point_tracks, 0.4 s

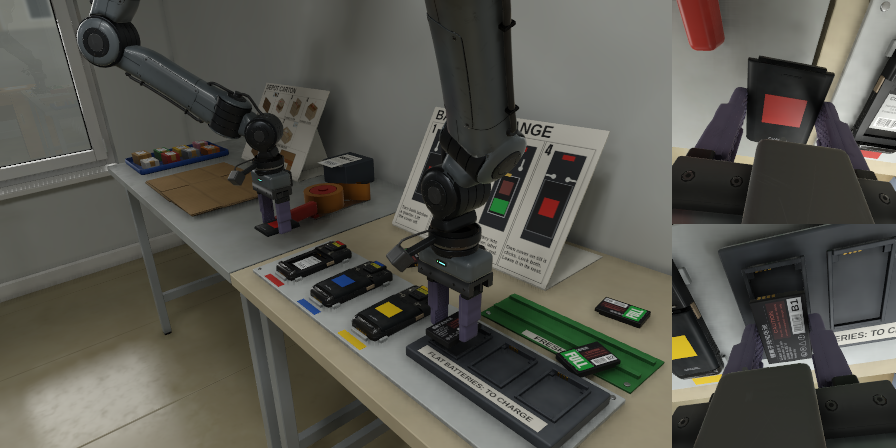R 172 143 723, 8 91 40, 57 28 -77, 45. L -135 -4 1124, 8 92 40, 58 28 -77, 66. Base. Camera 489, -8 -92 -40
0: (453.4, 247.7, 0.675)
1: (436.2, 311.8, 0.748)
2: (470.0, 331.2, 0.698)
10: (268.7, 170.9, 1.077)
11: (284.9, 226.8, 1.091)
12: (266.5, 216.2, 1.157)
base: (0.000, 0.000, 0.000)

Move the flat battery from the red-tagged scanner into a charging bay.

0: (452.3, 247.3, 0.676)
1: (440.3, 312.6, 0.745)
2: (469.2, 328.3, 0.703)
10: (268.7, 170.8, 1.077)
11: (283.8, 226.2, 1.095)
12: (267.6, 216.8, 1.153)
